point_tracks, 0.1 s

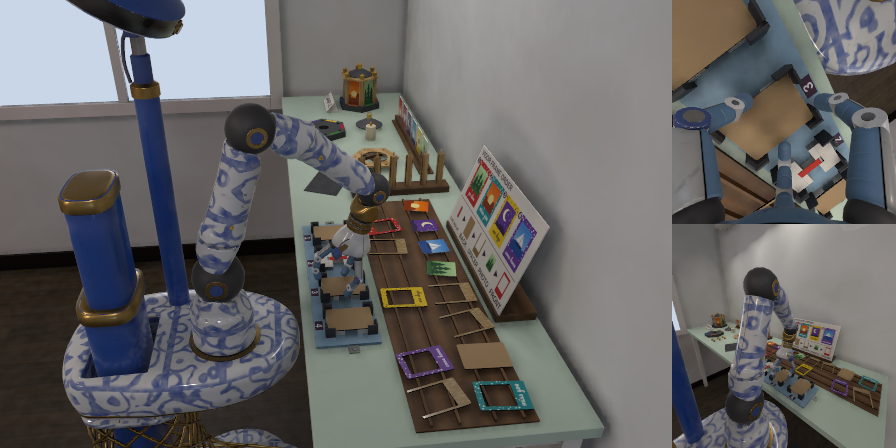R 3 132 1422, -32 83 46, -52 -56 64, 76, tips 0 -47 146, 39 23 146, -39 24 146. Base. Camera 895, 0 -85 -52
0: (352.7, 237.0, 1.367)
1: (347.0, 290.6, 1.391)
2: (325.9, 265.7, 1.453)
3: (0.000, -0.047, 0.146)
4: (0.039, 0.023, 0.146)
5: (-0.039, 0.024, 0.146)
base: (0.000, 0.000, 0.000)

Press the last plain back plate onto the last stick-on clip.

0: (352.6, 235.9, 1.365)
1: (347.1, 290.0, 1.389)
2: (325.3, 264.3, 1.453)
3: (0.000, -0.048, 0.146)
4: (0.041, 0.024, 0.146)
5: (-0.041, 0.024, 0.146)
